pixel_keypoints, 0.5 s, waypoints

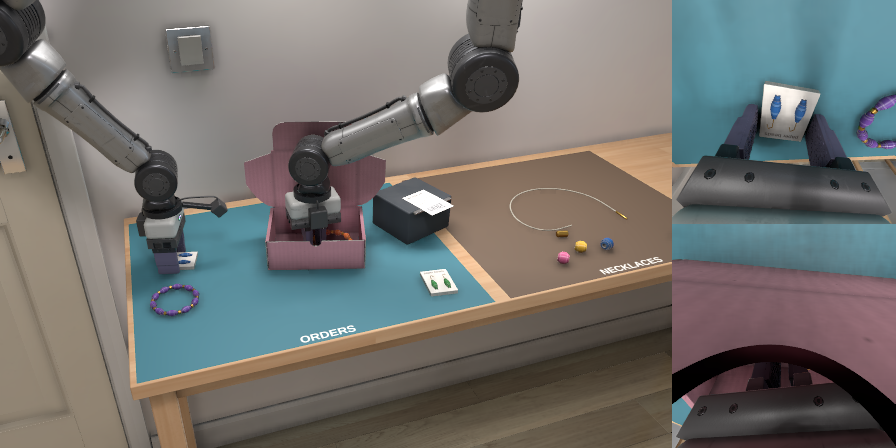R -42 34 1151, 1 86 52, 96 -15 24, 12. L -313 63 1134, 1 86 52, 6 52 -85, 58. Base. Camera 650, -1 -86 -52

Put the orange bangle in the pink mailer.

R475451505465535503489529506 L325466500332564503339533497 B500500500
